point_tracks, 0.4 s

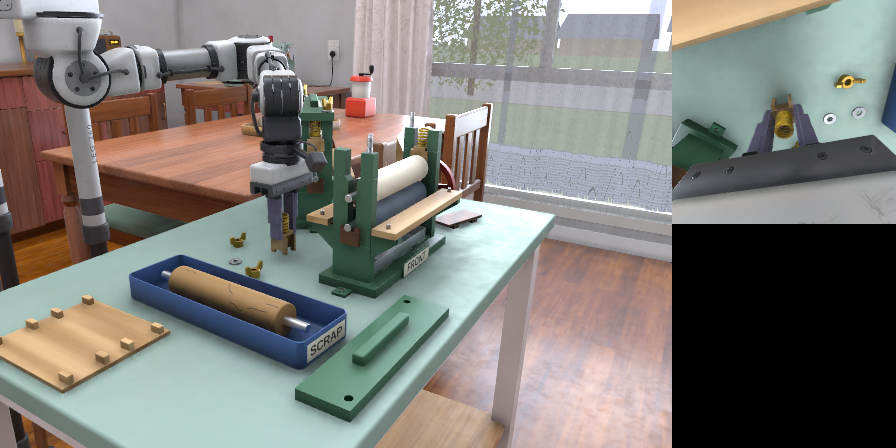R -90 9 968, -1 95 32, -54 27 -80, 27. Base. Camera 1229, 1 -94 -33
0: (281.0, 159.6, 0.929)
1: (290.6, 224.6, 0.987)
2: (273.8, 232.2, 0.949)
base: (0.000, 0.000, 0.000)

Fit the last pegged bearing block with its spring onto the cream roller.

0: (284.7, 108.9, 0.894)
1: (289.6, 181.1, 0.941)
2: (282.1, 183.7, 0.925)
